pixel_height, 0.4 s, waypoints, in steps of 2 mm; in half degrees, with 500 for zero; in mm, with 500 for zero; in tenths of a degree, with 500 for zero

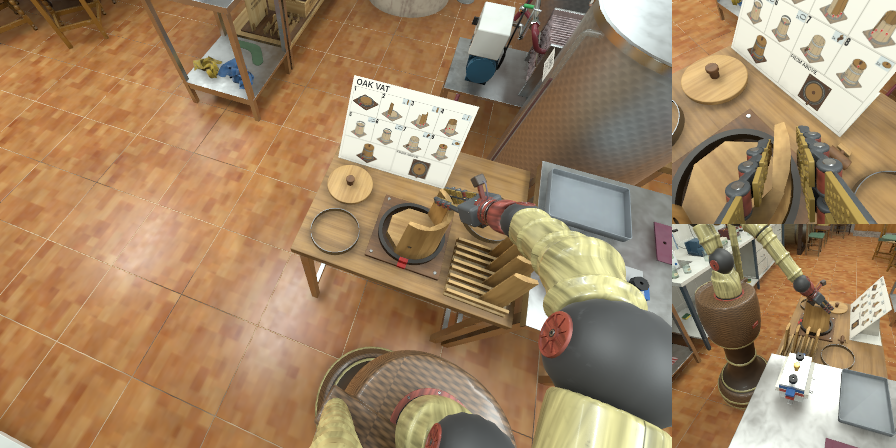R 322 785 471, -26 72 64, 89 -8 45, 27. Base. Camera 1762, 0 90 44, 100 0 0

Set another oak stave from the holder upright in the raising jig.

R453189516500511500504 B500500500
